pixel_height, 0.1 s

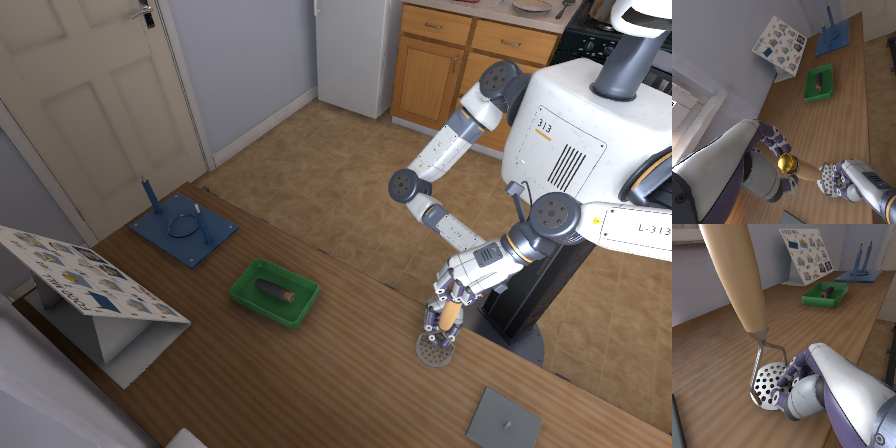R 246 840 413, -13 73 -67, -98 0 19, 0, tips 20 35 123, 17 54 122, 7 43 73, -10 41 64, -21 39 58. L 234 601 397, 1 100 0, 99 -1 12, 33, tips 15 -23 124, 24 -70 125, 6 -71 125, -10 -40 66, -21 -39 59. Base. Camera 854, 0 73 69, 100 0 0

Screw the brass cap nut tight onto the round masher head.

R437341004502500499509t495494501i498509503m500500499l500500500 L458290252500448500499t500500500i500499500m500500500r500500500l500500500
